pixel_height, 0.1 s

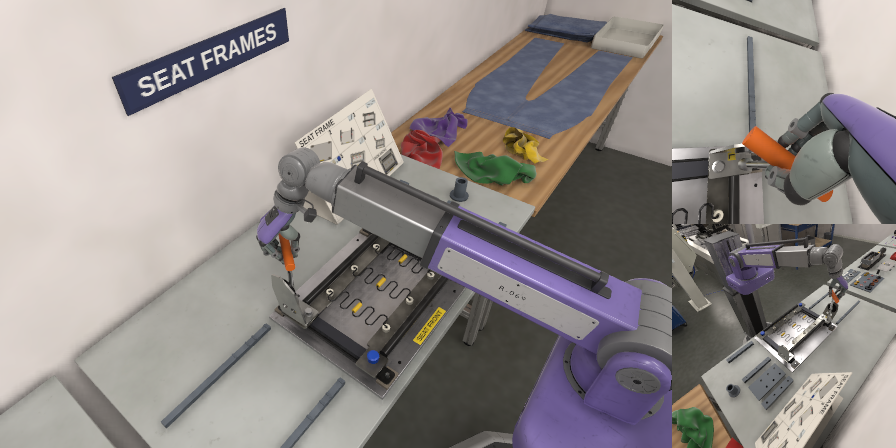R -144 739 702, 26 96 7, -93 26 -24, 11, tips 16 33 122, 23 58 122, 5 59 123, -12 60 119, -27 64 108. Base. Camera 999, -3 68 74, 100 4 0

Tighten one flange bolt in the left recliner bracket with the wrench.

R286254261500500500489t503533483i497482493m500486493r500499500l500500500 B500500500
